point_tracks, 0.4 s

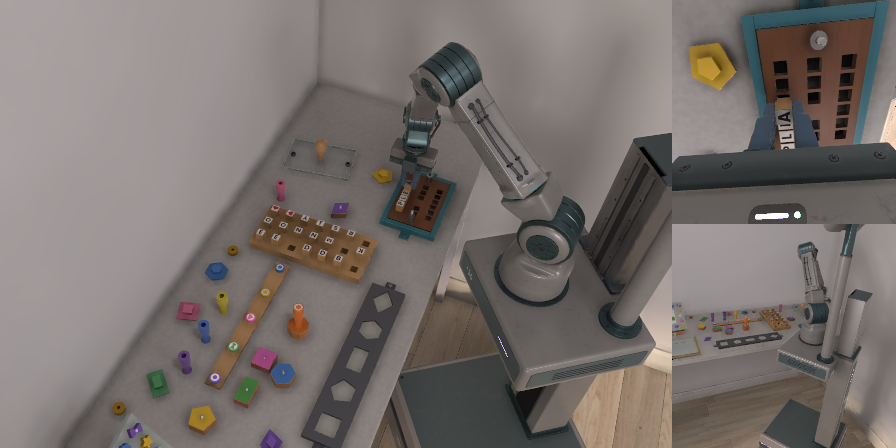R 191 -108 1901, -4 66 75, 92 31 -22, 18. Base. Camera 1413, 5 -66 -75
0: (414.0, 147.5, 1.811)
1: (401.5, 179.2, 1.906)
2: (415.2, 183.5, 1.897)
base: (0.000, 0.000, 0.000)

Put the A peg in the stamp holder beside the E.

0: (413.1, 153.0, 1.825)
1: (403.9, 185.2, 1.918)
2: (411.1, 187.5, 1.914)
